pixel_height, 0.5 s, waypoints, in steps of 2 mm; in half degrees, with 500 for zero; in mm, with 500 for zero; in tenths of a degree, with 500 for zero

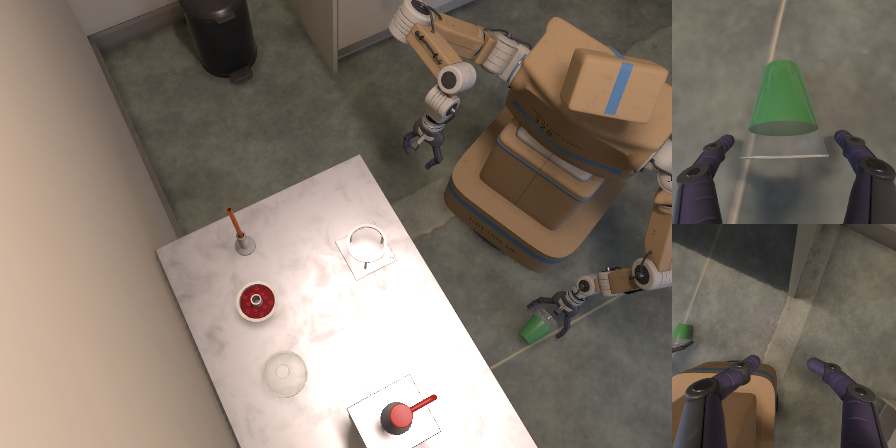R 231 1459 778, -13 98 -15, -75 0 66, 53, tips 0 -35 146, 0 35 147. L 721 1990 423, -37 88 -31, -63 0 77, 117, tips 0 67 146, 0 -66 147. Base. Camera 2038, 0 93 37, 100 0 0

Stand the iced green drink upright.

R418157290500500500501t500501499i500500500 L544320024500500500468t500486500i500520500
